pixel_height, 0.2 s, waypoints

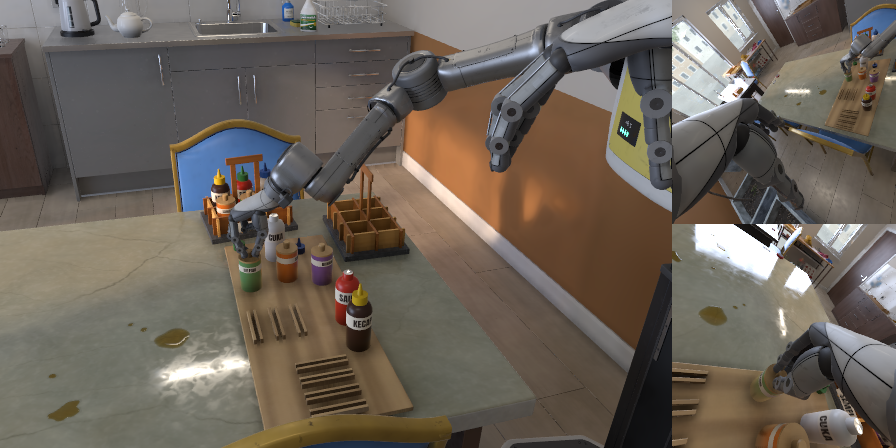R -181 655 1104, 0 100 -2, -98 0 18, 7, tips 17 39 135, 26 61 136, 7 64 135, -12 47 60. L 205 174 447, 0 100 0, 94 0 -34, 104, tips 9 10 133, 25 -112 135, 7 -113 135, -11 -113 131. Base. Camera 763, 1 47 88, 100 -1 0

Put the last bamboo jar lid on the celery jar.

R249249109500500500501t500499500i500501500m500501500r500500500 L580158589 B500500500
